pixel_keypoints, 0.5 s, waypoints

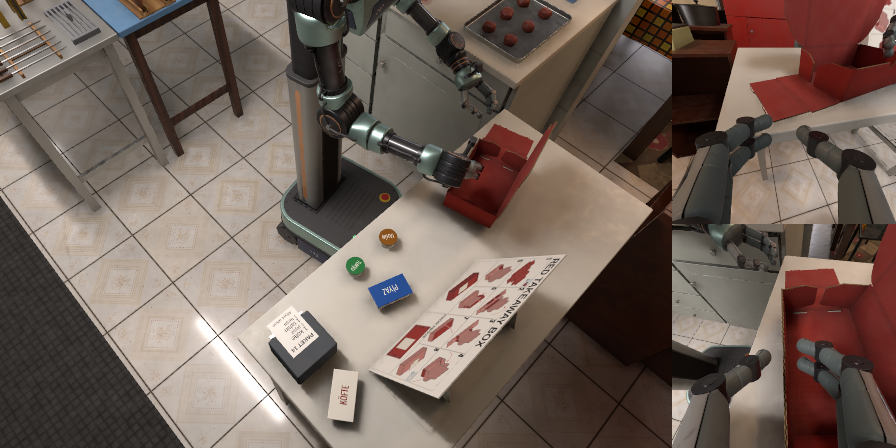R 357 -169 1360, 36 -17 92, 85 46 -25, 28, tips 0 -23 145, 12 22 147, -12 22 147. L 470 -358 1538, 44 89 -8, -88 41 -25, 26, tips 0 22 145, 12 -21 147, -12 -21 147. Base. Camera 2024, 1 -49 -87

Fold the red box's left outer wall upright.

R615430537615420533627429535t500504500i500496500m500496500 L629281500639335499653325501t500500500i500500500m500500500 B500500500
